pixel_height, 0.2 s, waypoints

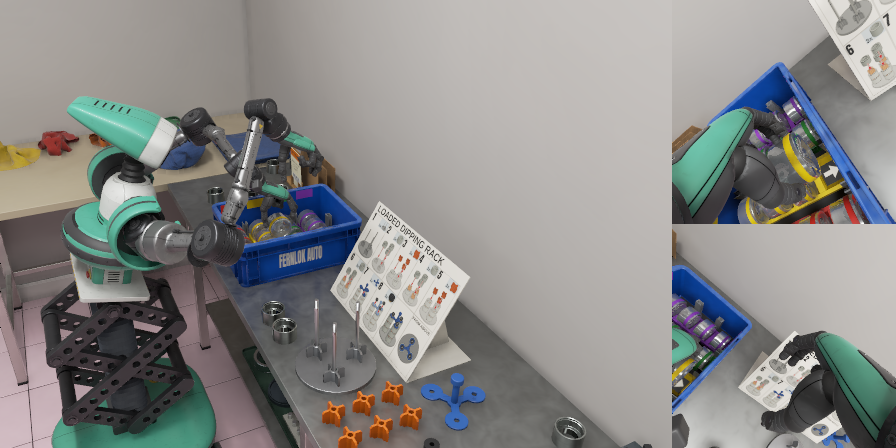R -88 676 1483, 1 100 -1, 85 0 52, 70, tips 15 4 125, 24 89 125, 6 89 125, -10 41 66, -21 39 59. L -158 889 1614, 1 100 0, -91 0 -42, 59, tips 16 -8 125, 24 -83 126, 6 -82 126, -11 -43 56, -22 -42 51. Base. Camera 1059, 1 49 87, 100 -1 0

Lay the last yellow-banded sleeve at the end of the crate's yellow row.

R298173383500500500501t500501500i500500500m500500500r500500499l500500500 L278239105500500500485t503463493i499518498m499518496r500500500l501501501 B500500500
